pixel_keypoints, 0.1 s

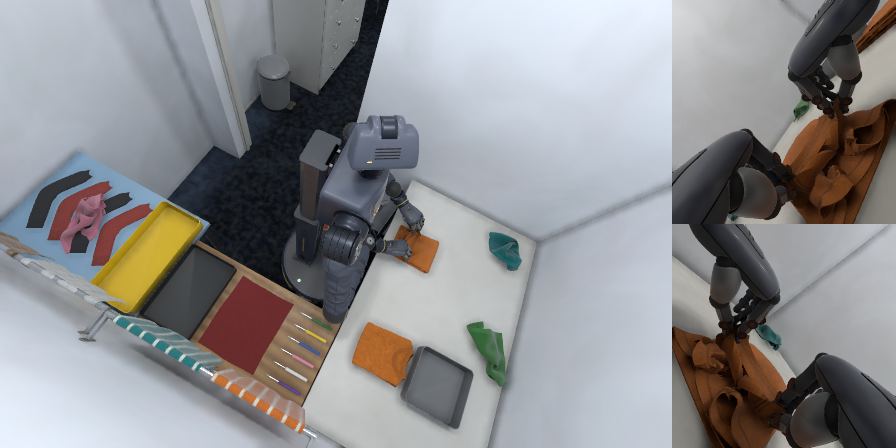R 310 133 1356, 47 51 72, 88 -30 -37, 0, tips 16 36 124, 21 50 126, 4 51 126, -13 47 122, -27 49 110. L 367 30 1405, 39 65 66, -42 -51 75, 0, tips 15 -41 124, 22 -54 127, 4 -50 126, -13 -47 122, -27 -49 109. Base. Camera 2085, 12 -37 -92

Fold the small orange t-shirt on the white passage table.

R557524500t506544473i496472484m501486492r500501500l500500500 L571483500t507455472i496532483m501513492r500500500 B500500500
